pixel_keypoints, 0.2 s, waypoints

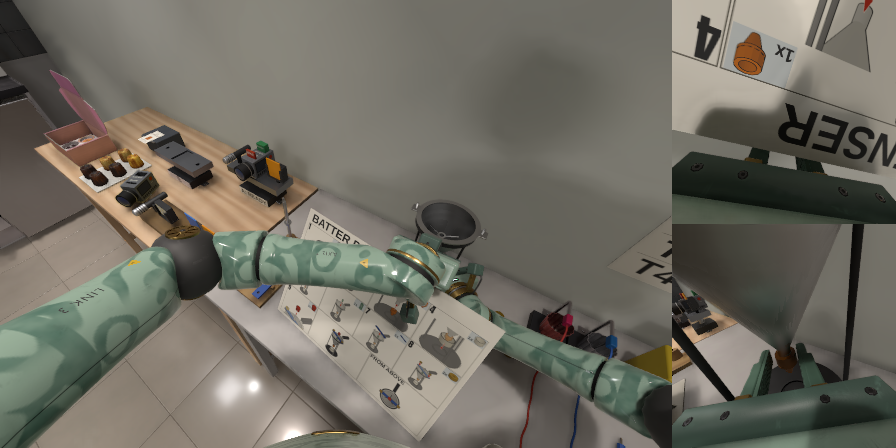R 258 88 737, -21 -59 78, 98 -16 14, 34. L 188 61 550, 44 -1 90, -83 -39 40, 28. Base. Head 0 47. Camera 1536, 0 -68 -73

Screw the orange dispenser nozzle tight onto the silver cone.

R617599501586548503602545500 L581555501580535500603550500 B500500500 E502500
